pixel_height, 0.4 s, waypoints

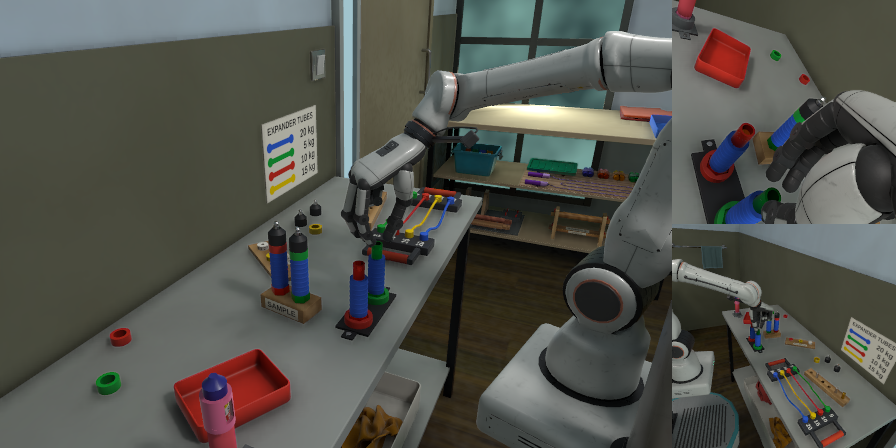R 78 413 880, -4 100 -2, -95 -4 -30, 19, tips 21 46 176, 33 87 178, 9 87 178, -14 58 87, -30 55 80. Base. Camera 567, 0 41 91, 100 1 0

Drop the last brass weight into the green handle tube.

R378222166500500500513t500493500i500506500m500506500r500500505l500500505 B500500500
